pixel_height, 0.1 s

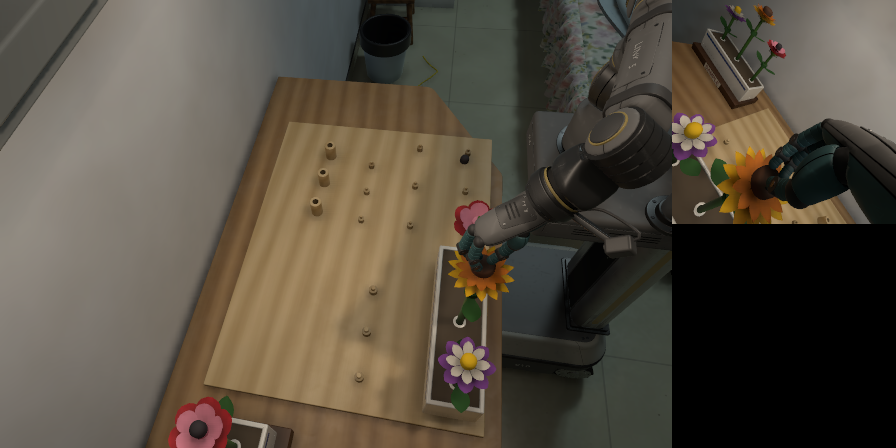R 157 566 291, -1 100 -1, -100 -1 -7, 5, tips 13 32 103, 20 52 106, 5 48 104. Base. Camera 878, -6 85 53, 100 7 0

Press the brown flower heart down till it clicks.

R483264296502500499517t499487503i500500500m501509505 B500500500
